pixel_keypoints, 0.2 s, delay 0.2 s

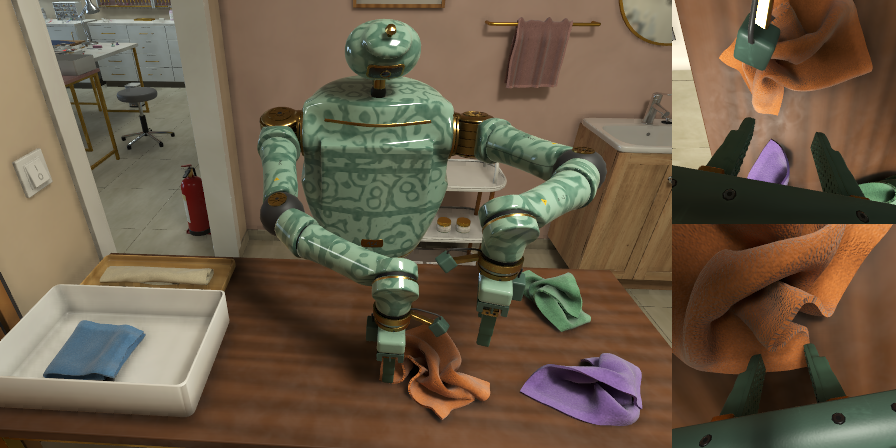R 101 275 847, 1 85 52, -13 52 -85, 42. L 261 177 768, 0 86 52, 31 -49 81, 60. Base. Camera 686, 0 -86 -51

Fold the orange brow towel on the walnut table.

R555642502551693499550728505 L659568500 B500500500
